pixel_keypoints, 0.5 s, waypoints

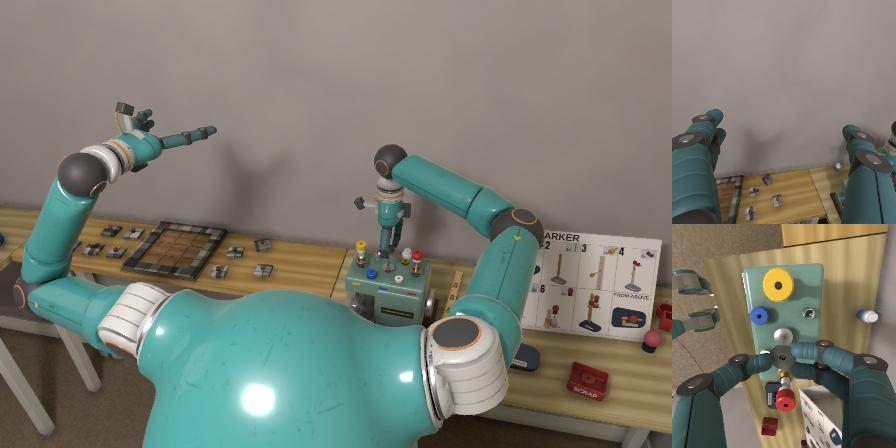R 125 60 1207, 4 81 58, 30 -56 77, 17, tips 0 -20 130, 12 15 130, -12 14 130. L -311 -193 1000, 40 -49 77, 91 22 -34, 126, tips 0 75 145, 12 -74 147, -12 -74 147. Base. Camera 985, -4 -81 -59

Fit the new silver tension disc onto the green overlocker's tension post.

R553493519550558523553550513t500503498i500498499m500497498 L298386500 B500500500
